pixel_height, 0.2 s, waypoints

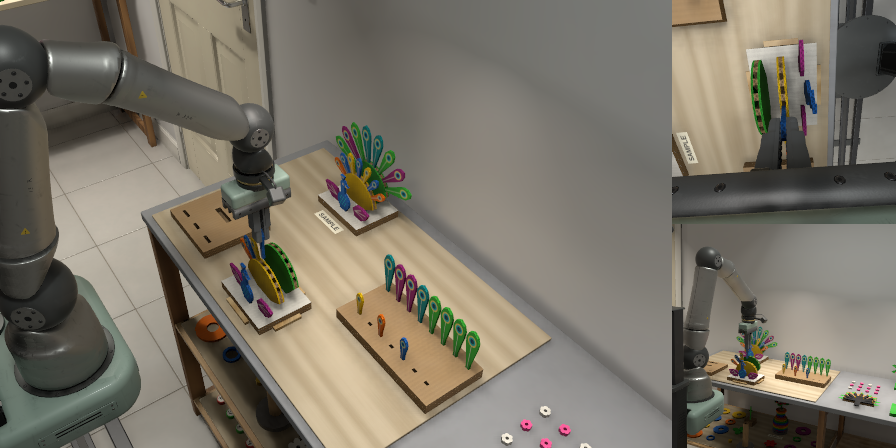R -139 794 893, 0 100 -1, -82 0 -57, 5. Camera 971, 0 65 76, 100 0 0

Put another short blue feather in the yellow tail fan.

R260235171500500500501
